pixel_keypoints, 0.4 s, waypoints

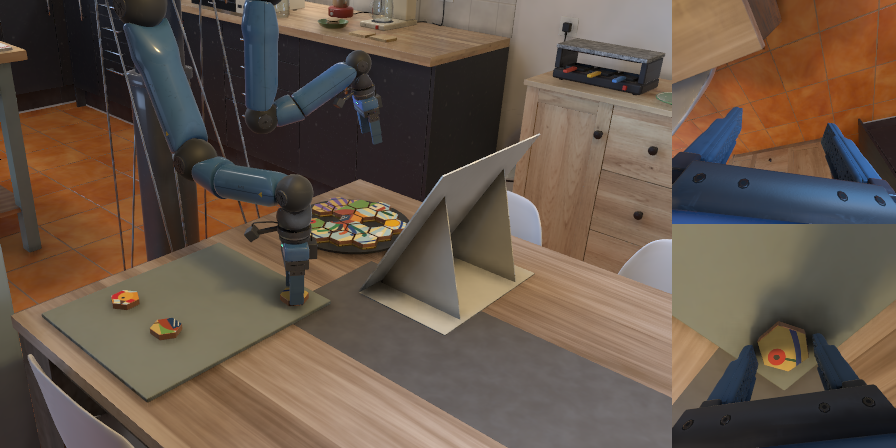R -88 139 1538, -2 90 44, -17 -44 88, 66. L 107 -274 2200, 19 86 48, -29 -42 86, 94. Base. Camera 1568, 3 -90 -43

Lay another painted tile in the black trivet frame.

R458525502460612508457588496 L527309500 B500500500
